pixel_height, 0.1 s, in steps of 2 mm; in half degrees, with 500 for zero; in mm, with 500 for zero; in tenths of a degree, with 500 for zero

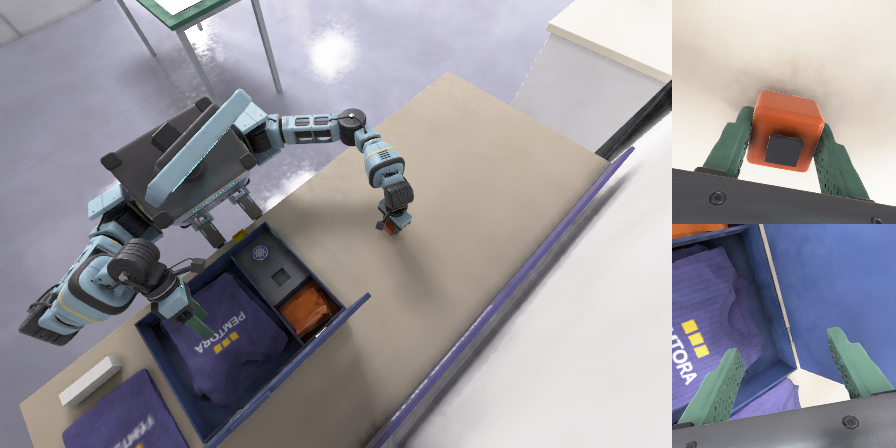R -347 713 112, 37 82 -43, 54 -57 -62, 70. L 136 1004 490, 0 100 0, -61 0 79, 47. Base. Camera 1850, -6 89 45, 100 6 0

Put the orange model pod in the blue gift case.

R203323568 L390222436500500500494 B500500500
